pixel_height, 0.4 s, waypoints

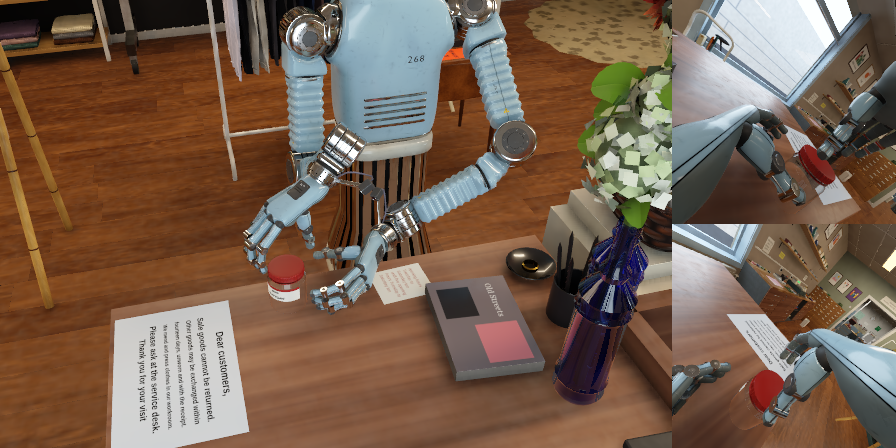R -114 849 994, 0 100 0, -81 0 -59, 99, tips 16 31 129, 25 146 128, 6 147 127, -11 147 122, -28 150 106. L -50 908 993, -98 19 1, 1 0 100, 108, tips 16 -27 127, 25 -151 128, 6 -151 127, -11 -152 122, -28 -154 105. Camera 988, -1 62 79, 100 2 0

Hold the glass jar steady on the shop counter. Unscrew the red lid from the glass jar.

R288265099500500500501t500500500i500500500m500500500r500500500 L289281058501500499491t500495501i500506500m500505500r500505500l500504501
